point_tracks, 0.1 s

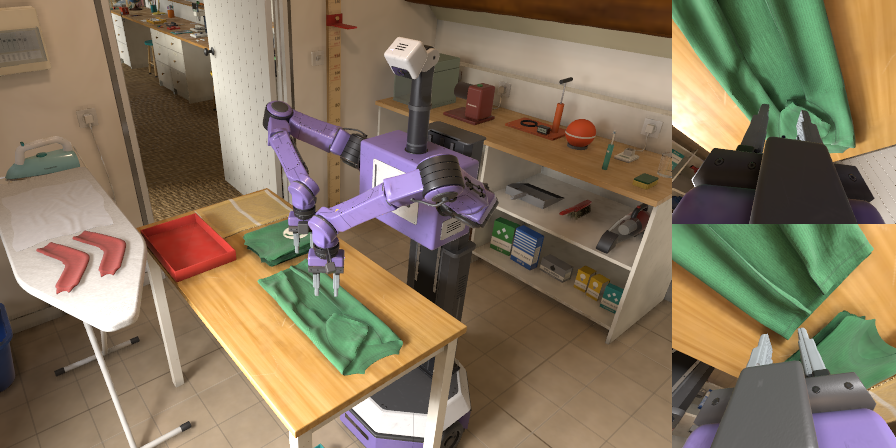R -98 77 1622, -1 87 49, -100 -3 4, 39. L -26 184 1414, 0 87 49, 100 3 -4, 42. Base. Camera 1763, 0 -86 -50
0: (303.4, 214.2, 1.562)
1: (313.5, 247.6, 1.621)
2: (294.9, 246.9, 1.623)
10: (325.4, 252.5, 1.355)
11: (336.7, 289.4, 1.413)
12: (314.5, 288.7, 1.415)
base: (0.000, 0.000, 0.000)

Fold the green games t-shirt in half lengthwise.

0: (305.2, 215.3, 1.567)
1: (314.1, 249.7, 1.620)
2: (296.2, 247.1, 1.630)
10: (311.3, 250.2, 1.366)
11: (321.8, 288.2, 1.419)
12: (300.4, 284.8, 1.430)
